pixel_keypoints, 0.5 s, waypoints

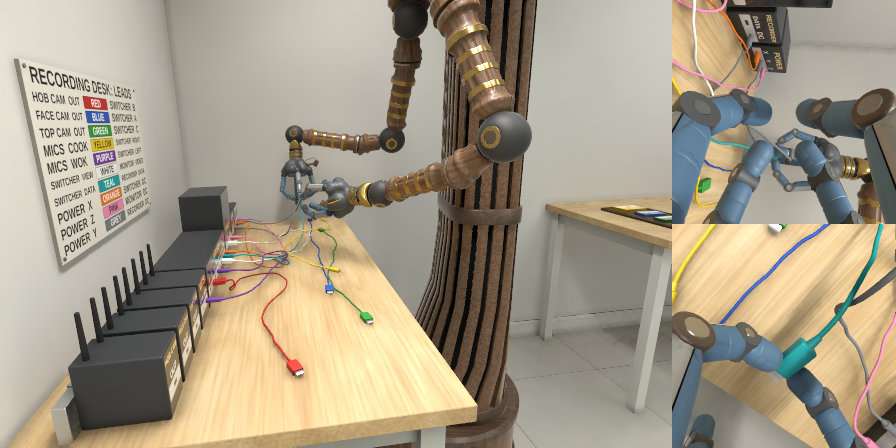R -159 -101 1710, 6 100 -3, -99 6 -14, 12, tips 0 -16 162, 115 0 177, 1 16 163, -115 0 177. L -92 -81 1363, -81 3 58, -51 -52 -68, 35, tips 0 27 179, 27 0 179, 0 -27 179, -27 0 179. Base. Camera 436, -3 -97 -25

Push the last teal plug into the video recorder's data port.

R461422498465463502460464503t500506496i500500500m499490493r500500500 L501460500469458502476469497i500500500r500500500 B500500500
